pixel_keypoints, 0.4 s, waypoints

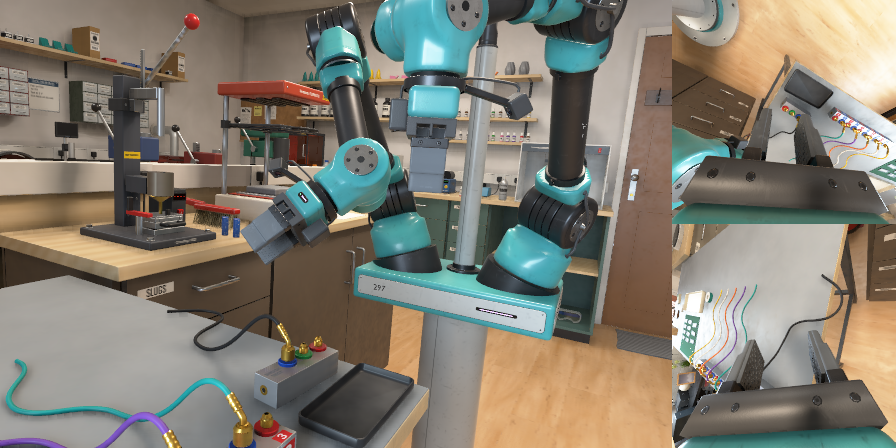R -111 30 657, -80 58 -14, 8 34 94, 56. L 107 -51 535, -6 99 15, -18 14 -97, 30. Camera 268, 6 -99 -15

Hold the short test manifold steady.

R524510505472573450453575450 L555341465537502470555497461
